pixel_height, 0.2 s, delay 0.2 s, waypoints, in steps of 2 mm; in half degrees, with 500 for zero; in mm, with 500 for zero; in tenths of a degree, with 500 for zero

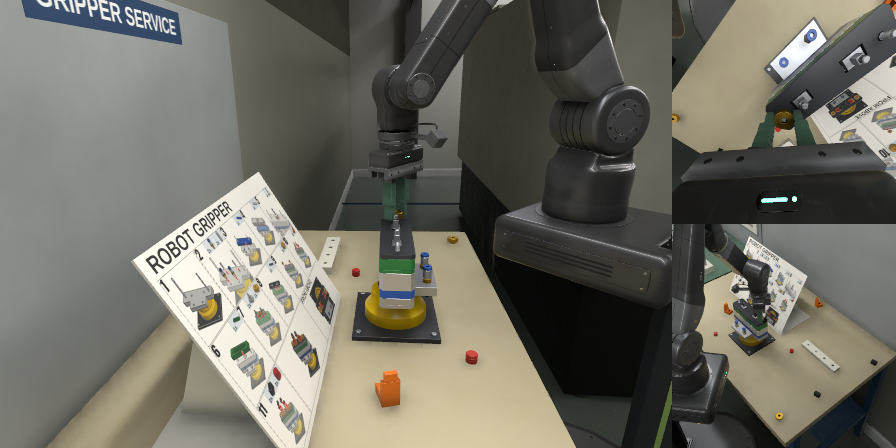R 106 235 764, 0 100 0, -69 0 -73, 26. Base. Camera 1201, -1 32 95, 100 3 0

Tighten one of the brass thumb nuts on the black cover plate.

R395210483499551501474 B500500500
